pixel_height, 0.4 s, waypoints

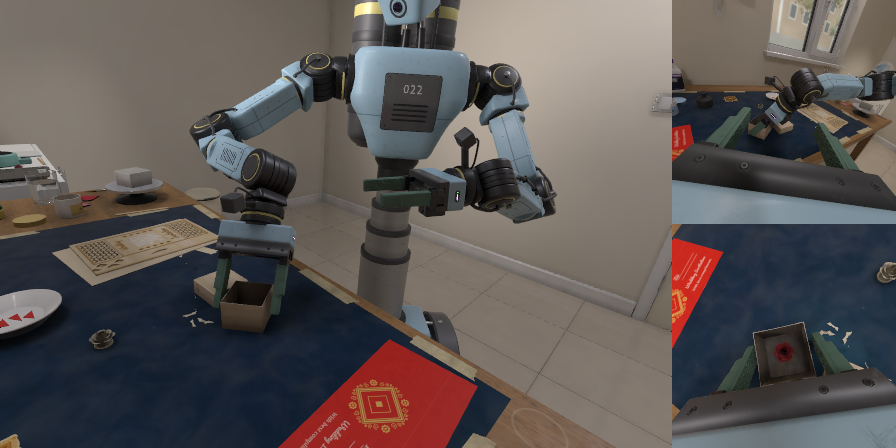R -117 302 433, -6 82 -56, -100 -1 9, 75. L 78 144 530, -98 7 -19, -19 4 98, 89. Camera 332, 2 36 93, 100 -6 0

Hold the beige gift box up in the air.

R247302031500500499494 L378191188
